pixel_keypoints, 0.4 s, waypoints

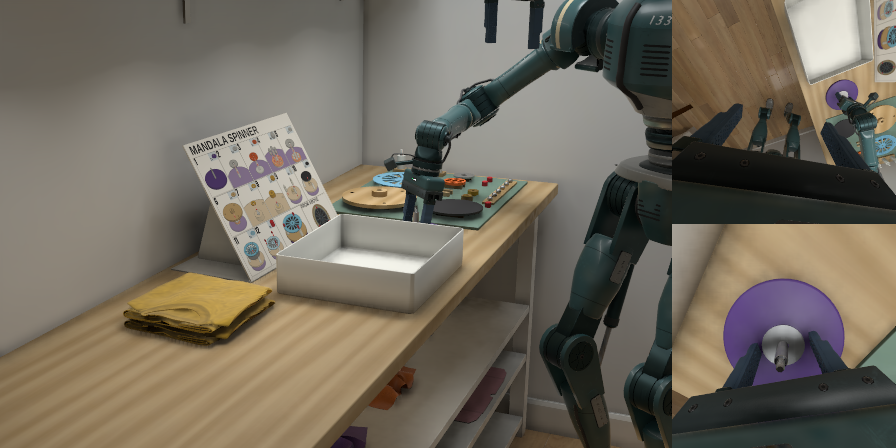R 179 4 2283, -17 96 21, -41 -26 88, 67. L 327 -343 1870, 0 96 28, -52 -24 82, 110. Base. Camera 668, 0 -96 -28

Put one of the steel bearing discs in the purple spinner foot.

R588416498589502496569486499 L677133500 B500500500
